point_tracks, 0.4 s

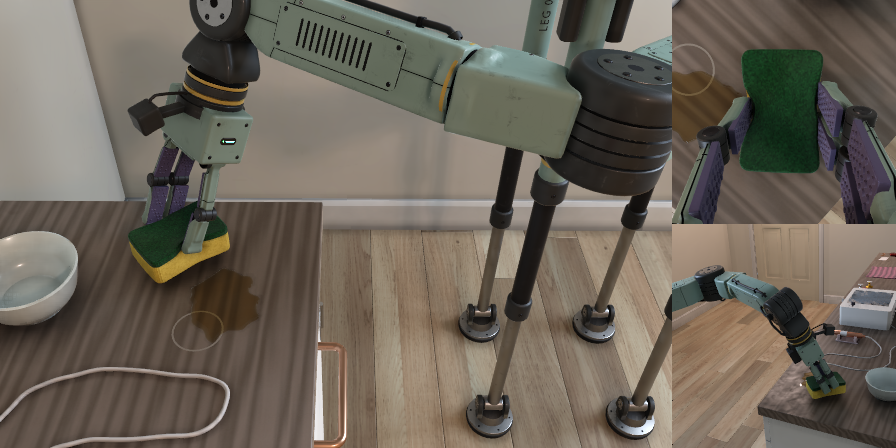R -173 -1 785, -32 85 41, -64 -51 57, 51. Camera 582, 0 -74 -67
0: (204.7, 122.6, 0.736)
1: (195.1, 239.1, 0.765)
2: (162.0, 205.9, 0.806)

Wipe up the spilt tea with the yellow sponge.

0: (203.9, 123.3, 0.738)
1: (193.7, 238.7, 0.768)
2: (161.9, 205.8, 0.809)
